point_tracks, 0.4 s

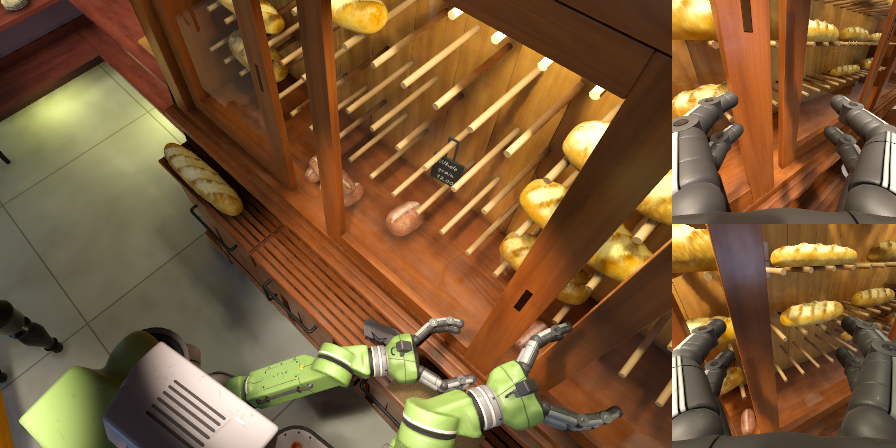R 374 225 746, 95 -27 15, 30 81 -49, 114, tips 18 -65 147, 18 65 147, -18 65 147, -18 -64 147. L 248 257 975, 100 -8 3, 8 86 -51, 91, tips 18 54 147, 18 -54 147, -18 -53 147, -18 53 147. Camera 1330, -5 -50 -86
0: (509.8, 396.5, 0.729)
1: (557.6, 330.6, 0.779)
2: (606.4, 415.9, 0.713)
3: (0.018, -0.065, 0.147)
4: (0.018, 0.065, 0.147)
5: (-0.018, 0.065, 0.147)
6: (-0.018, -0.064, 0.147)
10: (400.1, 357.9, 0.971)
11: (466.3, 381.1, 0.946)
12: (454.3, 325.4, 1.003)
13: (0.018, 0.054, 0.147)
14: (0.018, -0.054, 0.147)
15: (-0.018, -0.053, 0.147)
16: (-0.018, 0.053, 0.147)

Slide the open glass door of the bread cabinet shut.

0: (509.1, 396.2, 0.729)
1: (557.0, 330.3, 0.779)
2: (605.7, 415.7, 0.713)
5: (-0.018, 0.066, 0.147)
6: (-0.018, -0.065, 0.147)
10: (398.2, 357.8, 0.971)
11: (464.4, 381.3, 0.946)
12: (452.5, 325.3, 1.003)
15: (-0.018, -0.054, 0.147)
16: (-0.018, 0.054, 0.147)
